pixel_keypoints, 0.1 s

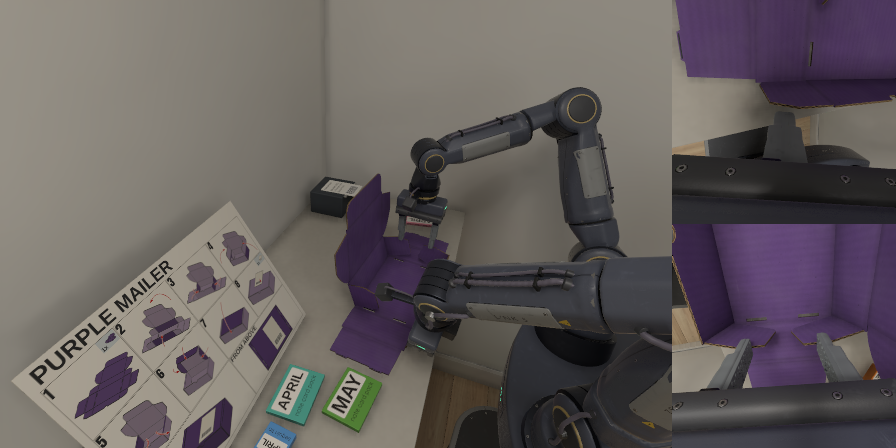R 204 37 953, -1 83 55, -89 -26 38, 67. L 174 215 726, 9 54 84, 46 -77 44, 0. Base. Camera 628, 0 -84 -54

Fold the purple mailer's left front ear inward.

R585464506597532503561518507 L586634523582659519578673519
